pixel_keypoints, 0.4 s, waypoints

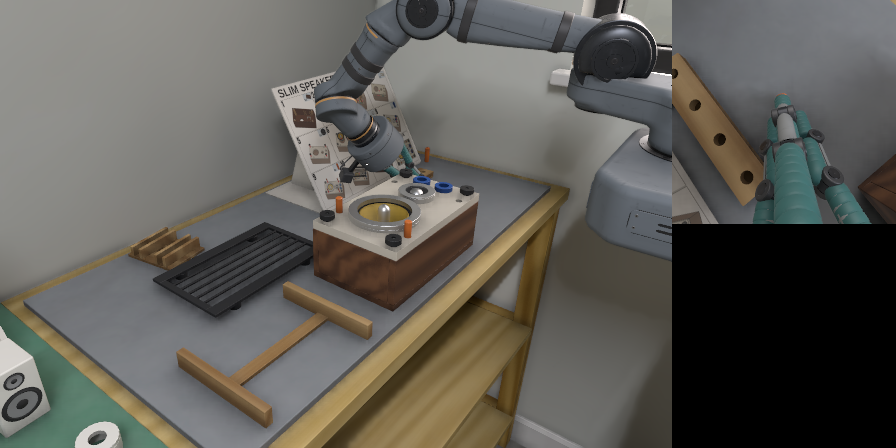R 184 -73 1179, 62 52 58, 69 -2 -72, 14. Base. Camera 524, 0 -89 -47

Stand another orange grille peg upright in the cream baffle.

R551357474574425457582421468
